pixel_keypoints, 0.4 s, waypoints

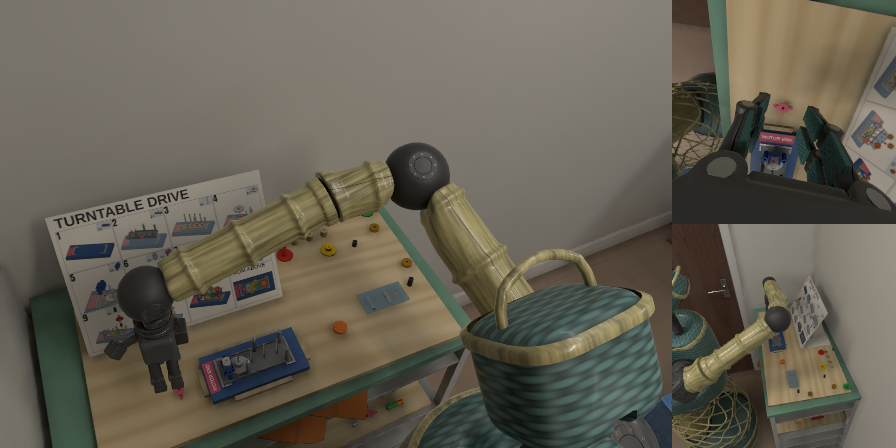R -314 270 1034, -8 70 71, -29 -70 66, 47. Camera 1059, 8 -70 -71

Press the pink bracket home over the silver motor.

R324686534337760532328712531
